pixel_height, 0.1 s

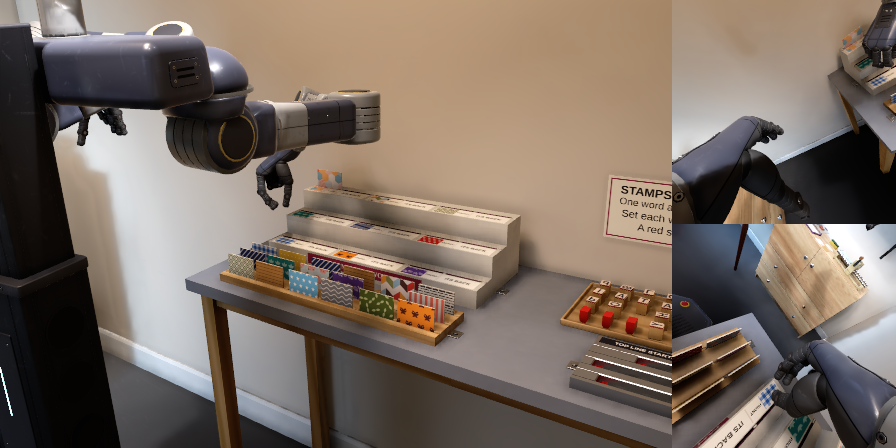R -152 442 1419, 13 99 -3, -96 13 23, 13, tips 15 33 125, 24 61 125, 6 61 125, -10 40 66, -22 39 59. L -538 269 1431, 0 100 0, -48 0 -88, 96, tips 15 12 123, 21 -106 124, 4 -106 125, -13 -107 122, -28 -104 102. Base. Camera 589, -2 33 94, 100 5 0

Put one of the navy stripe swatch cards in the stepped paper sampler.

R272208137499470503501t500500500i499500501m500500500r500500499l500500499 L101134320500500500500 B500500500
